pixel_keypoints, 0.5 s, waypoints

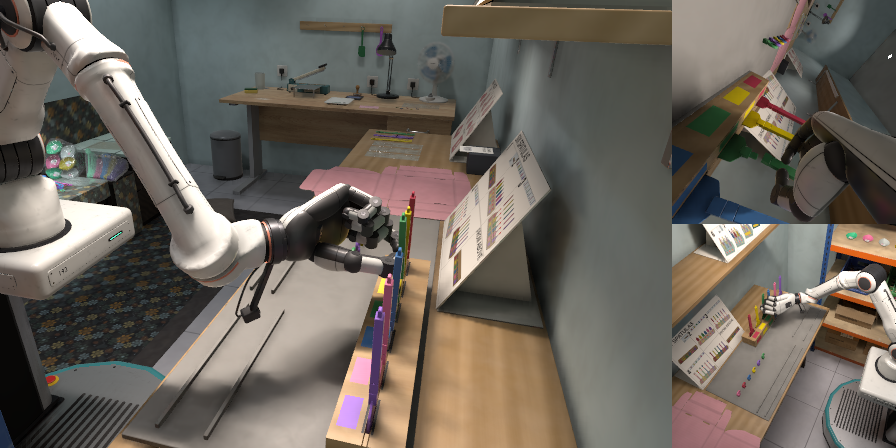R 107 45 717, 96 23 -13, 23 -50 84, 2, tips 25 49 155, 26 81 157, 9 64 89, -14 61 79, -31 59 72. Base. Camera 1315, 3 -91 -42

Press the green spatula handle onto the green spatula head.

R493518499566552504567545500t501512495i502488493m500500500r500500500l501500500 B500500500
